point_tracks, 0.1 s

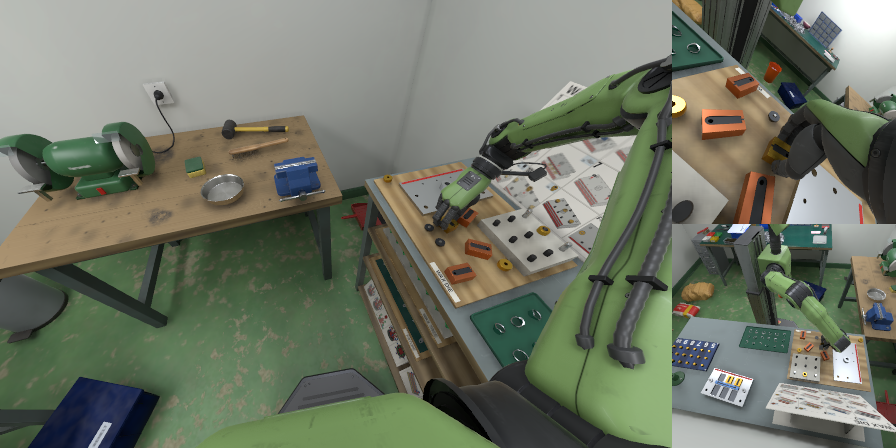R 299 -8 593, 1 63 77, -88 37 -30, 29, tips 15 24 124, 23 68 125, 6 68 125, -10 41 59. Base. Camera 483, 0 -64 -77
0: (468.3, 185.2, 0.500)
1: (454.4, 216.5, 0.600)
2: (441.0, 223.3, 0.586)
3: (0.015, 0.024, 0.124)
4: (0.023, 0.068, 0.125)
5: (0.006, 0.068, 0.125)
6: (-0.010, 0.041, 0.059)
base: (0.000, 0.000, 0.000)

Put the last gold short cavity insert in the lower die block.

0: (468.6, 184.7, 0.500)
1: (452.6, 217.2, 0.597)
2: (443.2, 222.0, 0.587)
3: (0.016, 0.044, 0.119)
4: (0.022, 0.058, 0.123)
5: (0.005, 0.059, 0.122)
6: (-0.010, 0.041, 0.058)
